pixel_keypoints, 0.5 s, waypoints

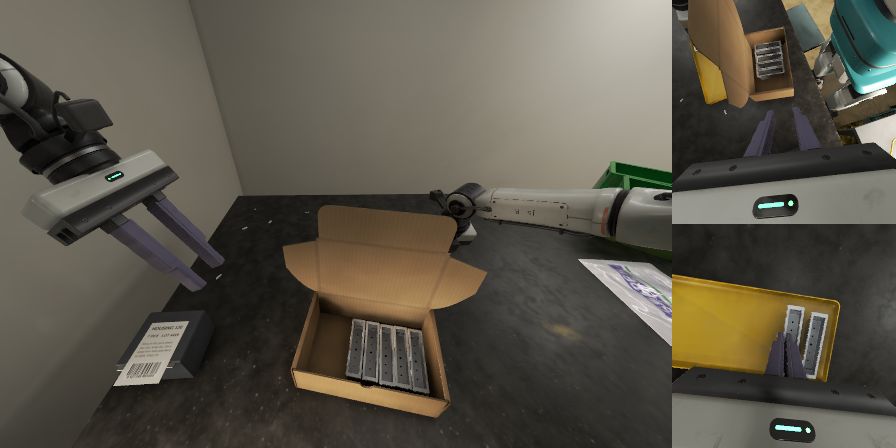R 268 112 669, -1 62 78, 100 -4 5, 3. L -193 67 328, 49 75 45, -18 59 -79, 34. Base. Head 0 37. Camera 531, 0 -80 -60

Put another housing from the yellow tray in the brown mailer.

R611503444591543451596542450 L295472500 B500500500 E500500
